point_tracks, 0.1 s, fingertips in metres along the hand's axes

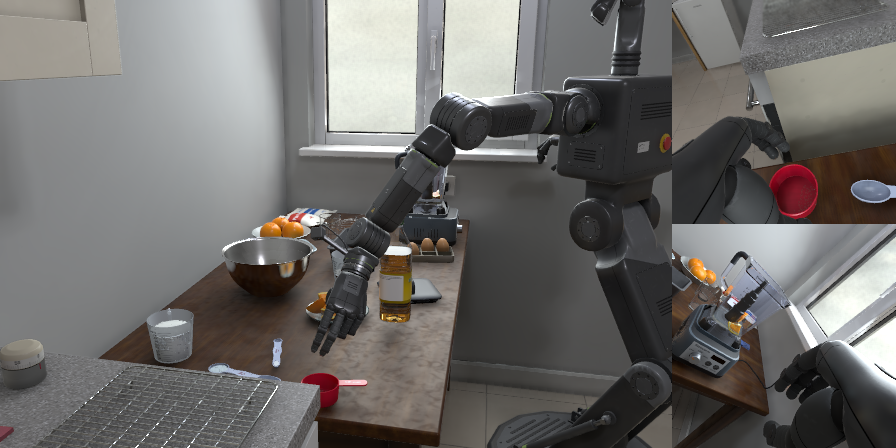R 715 -205 2058, -29 77 57, -79 -53 30, 31, tips 15 23 124, 21 70 126, 4 70 125, -13 71 121, -27 72 109. L -29 223 1199, -40 88 24, 3 -25 97, 73, tips 15 -3 124, 24 -90 125, 6 -91 126, -10 -40 66, -22 -39 60. Base. Camera 653, -1 -96 -26
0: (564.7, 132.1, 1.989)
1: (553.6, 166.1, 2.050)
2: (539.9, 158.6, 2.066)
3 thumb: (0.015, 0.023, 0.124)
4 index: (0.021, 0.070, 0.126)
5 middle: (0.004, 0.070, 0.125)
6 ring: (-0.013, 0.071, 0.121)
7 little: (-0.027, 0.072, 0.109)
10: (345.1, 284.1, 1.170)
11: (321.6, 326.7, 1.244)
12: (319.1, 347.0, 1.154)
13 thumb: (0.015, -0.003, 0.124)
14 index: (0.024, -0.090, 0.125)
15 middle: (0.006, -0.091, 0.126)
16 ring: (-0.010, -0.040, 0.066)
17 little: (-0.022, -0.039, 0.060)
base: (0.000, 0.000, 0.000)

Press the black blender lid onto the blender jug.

0: (564.6, 132.0, 1.990)
1: (553.4, 166.1, 2.050)
2: (539.8, 158.6, 2.066)
3 thumb: (0.015, 0.024, 0.124)
6 ring: (-0.013, 0.070, 0.121)
7 little: (-0.028, 0.073, 0.109)
10: (335.3, 266.8, 1.211)
11: (318.5, 312.6, 1.276)
12: (312.4, 325.6, 1.208)
13 thumb: (0.015, -0.016, 0.124)
14 index: (0.024, -0.078, 0.125)
15 middle: (0.006, -0.079, 0.126)
